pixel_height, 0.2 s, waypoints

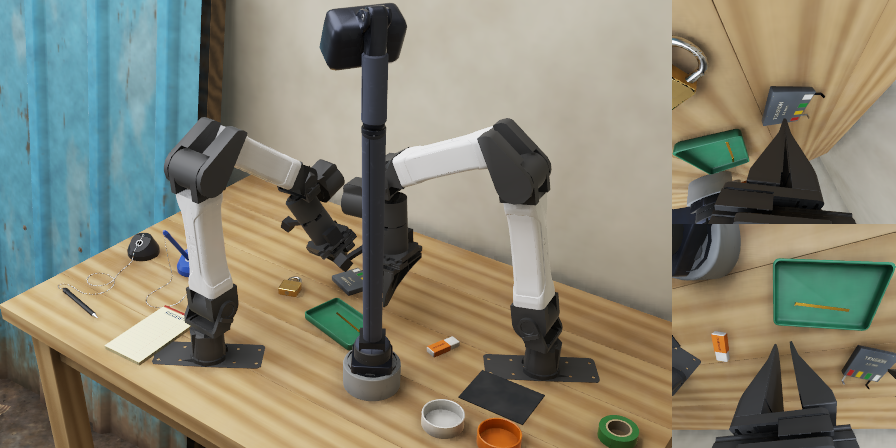R 81 917 1359, 5 100 -6, -79 7 60, 16. L 7 939 1512, 53 85 -5, 73 -43 53, 0. Camera 984, 0 49 87, 100 0 0

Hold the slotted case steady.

R373308049501507499500 L340266045500500500500
